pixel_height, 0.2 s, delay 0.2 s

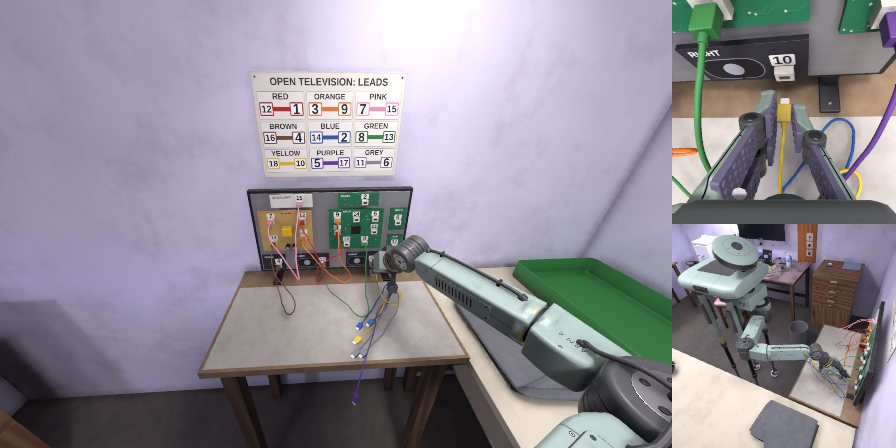R 138 477 607, -16 71 68, 99 14 8, 13. Base. Head -3 27. Camera 564, 0 45 89, 100 0 0

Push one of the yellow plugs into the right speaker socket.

R376267086500500500487 B500500500
